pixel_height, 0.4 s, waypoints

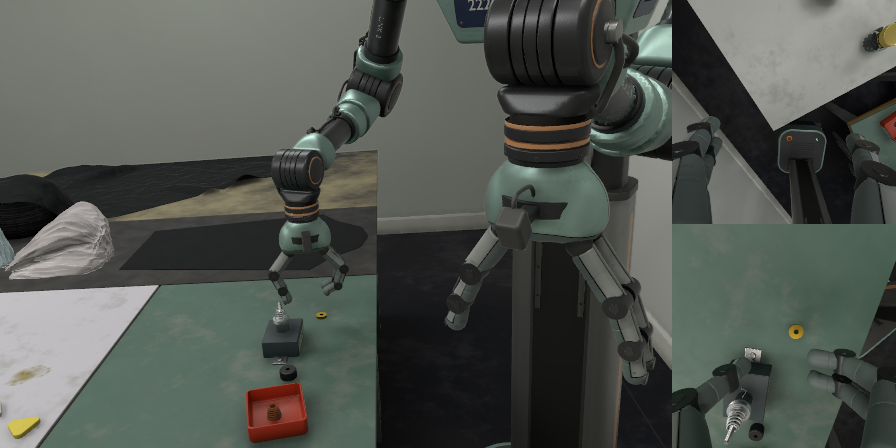R -87 498 1041, 0 100 0, 99 0 15, 55, tips 0 -43 142, 12 29 131, -12 29 131. L 145 268 454, 0 100 0, -80 0 60, 126, tips 0 75 145, 12 -74 147, -12 -74 147. Camera 557, -3 33 94, 100 8 0

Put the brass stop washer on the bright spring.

R319300034500500500479t500516487i500494499m500494499 L540333289
